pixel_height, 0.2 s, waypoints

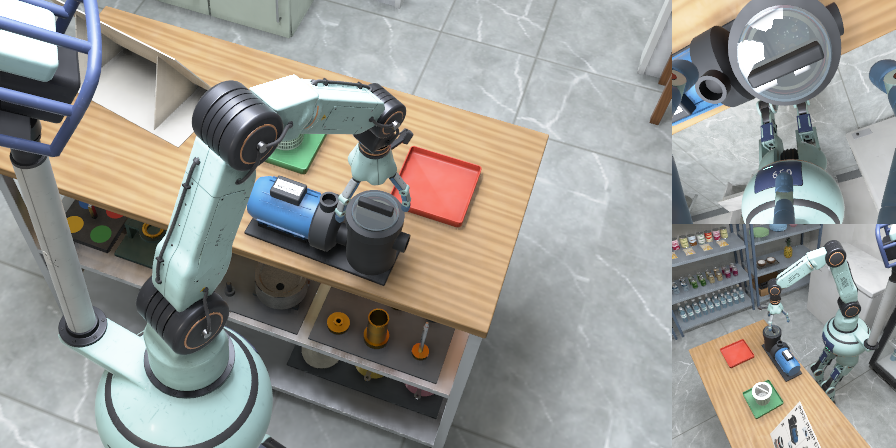R 97 1371 1017, -2 100 0, 21 0 -98, 136, tips 0 -76 147, 66 38 146, -66 38 146. Base. Camera 1625, 2 82 57, 100 -2 0

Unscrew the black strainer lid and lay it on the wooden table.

R368195253499500499499t500500500i500501500m500499500 B500500500
